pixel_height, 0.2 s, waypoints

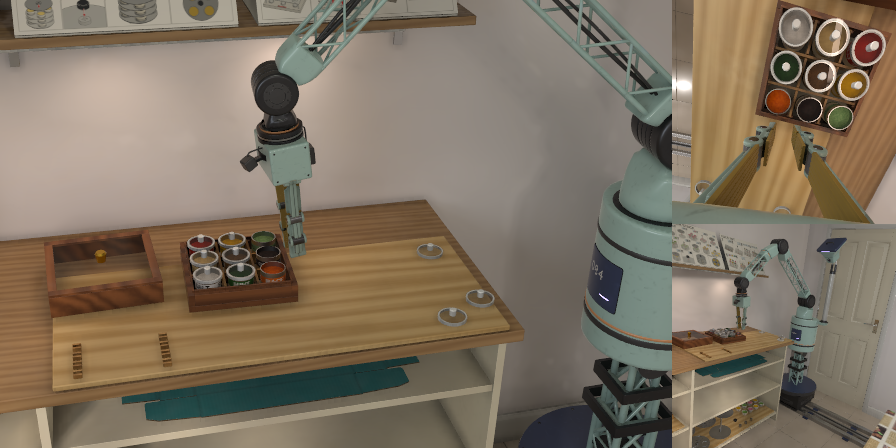R -65 949 1696, 11 99 3, -33 0 94, 32. Camera 1066, 1 47 88, 100 -2 0

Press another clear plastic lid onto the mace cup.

R324235113501489498500
